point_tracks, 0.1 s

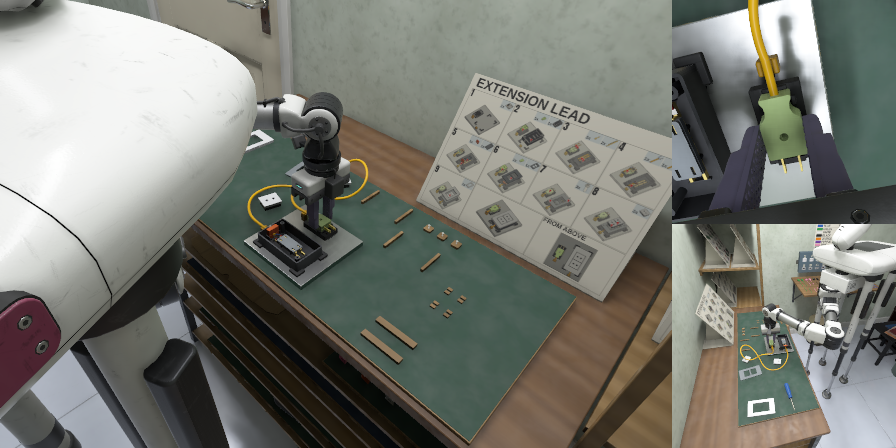R -31 -13 906, -4 75 66, 70 -46 56, 28. Base. Camera 636, 2 -76 -65
0: (320.5, 166.9, 0.827)
1: (310.9, 222.0, 0.893)
2: (328.1, 211.3, 0.920)
base: (0.000, 0.000, 0.000)

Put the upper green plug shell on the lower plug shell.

0: (320.6, 166.8, 0.827)
1: (309.1, 223.1, 0.890)
2: (329.8, 210.2, 0.922)
